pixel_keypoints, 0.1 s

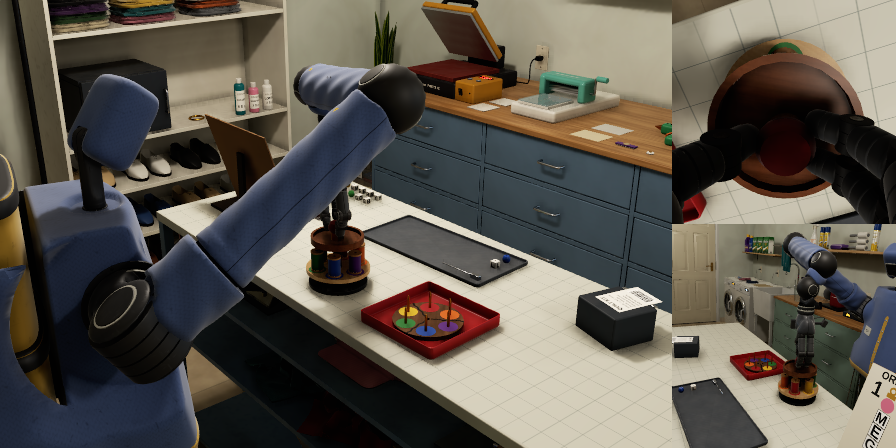R 1 3 1941, 1 93 38, -28 -36 89, 31, tips 0 -28 176, 15 24 177, -15 27 178. Camera 899, -2 -92 -38

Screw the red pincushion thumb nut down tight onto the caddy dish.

R499428501499503504502495498t500528488i500482493m500475491
